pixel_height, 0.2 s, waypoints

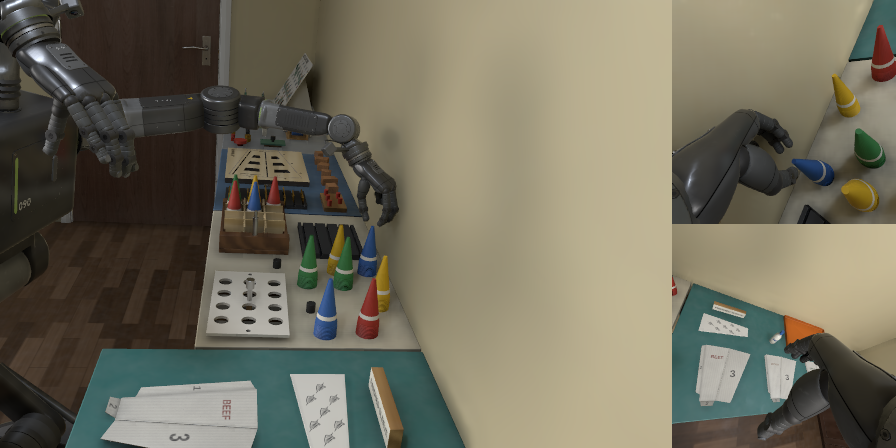R -289 246 759, 0 100 0, 95 0 -32, 96, tips 15 -12 123, 21 106 124, 4 106 125, -13 107 122, -28 104 102. L 145 534 1371, 4 100 -2, -86 4 50, 26, tips 15 -27 124, 24 -68 125, 6 -68 125, -10 -40 66, -22 -39 59. Base. Camera 680, 4 38 93, 99 -10 0

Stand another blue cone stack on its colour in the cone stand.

R088153435500500500500 L373218145500500499500t500500500r500500500l500500499 B500500500
